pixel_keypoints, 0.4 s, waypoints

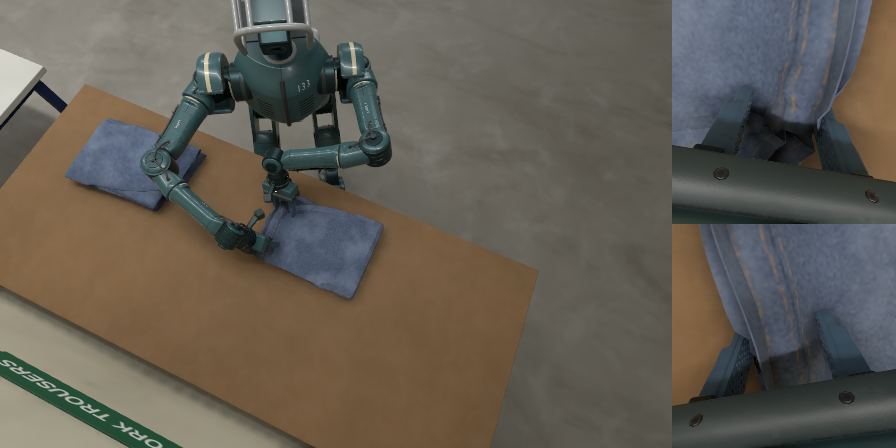R -222 55 1203, 34 10 94, 88 31 -35, 53. L -170 -45 1234, 6 68 73, -88 -31 36, 51. Base. Camera 1181, 0 -32 -95

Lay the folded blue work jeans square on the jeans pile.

R411520504426520502441529503 L443439503443476501458483502 B500500500
